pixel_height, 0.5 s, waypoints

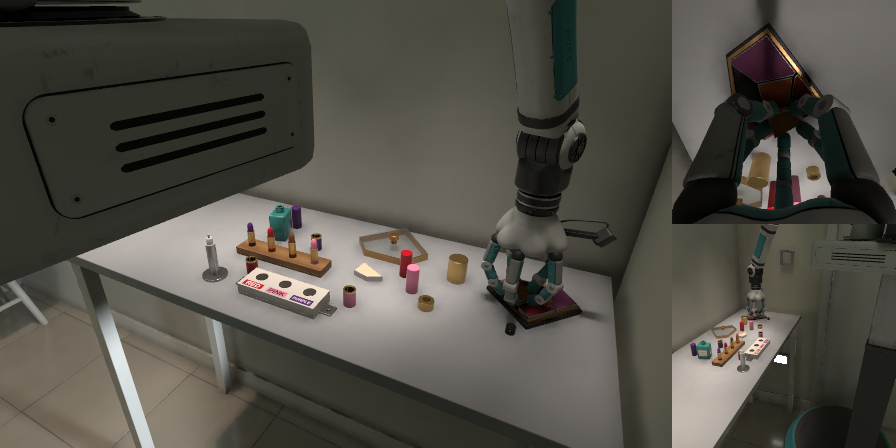R 299 422 572, 1 100 0, -97 1 -24, 33, tips 0 -24 146, 24 -8 146, 14 19 146, -14 20 146, -23 -8 146. Base. Camera 454, -1 46 89, 100 1 0

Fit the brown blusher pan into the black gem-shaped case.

R518289032500500502503t500498500i502500500m501502500r499501500l499500500 B500500500
